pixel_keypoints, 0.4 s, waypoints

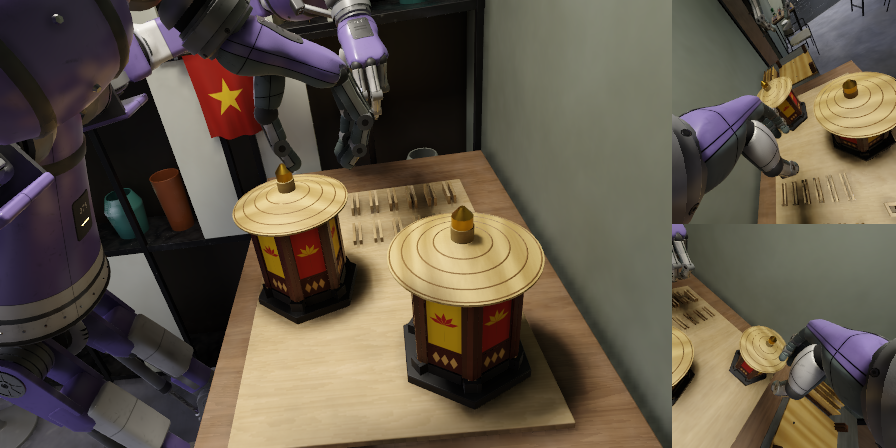R -19 -70 464, 15 83 54, 97 -22 7, 34, tips 15 22 124, 21 72 125, 4 71 125, -12 72 122. L 45 -196 786, 14 83 54, -25 -50 83, 49, tips 15 -15 125, 24 -78 126, 6 -78 125, -10 -40 66. Base. Camera 564, -15 -83 -54

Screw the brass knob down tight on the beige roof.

R456202499452403499509383499t500500500m500500500r500500500 L534215528533316527550334526t500500500i500499500m500499500r500500500 B500500500
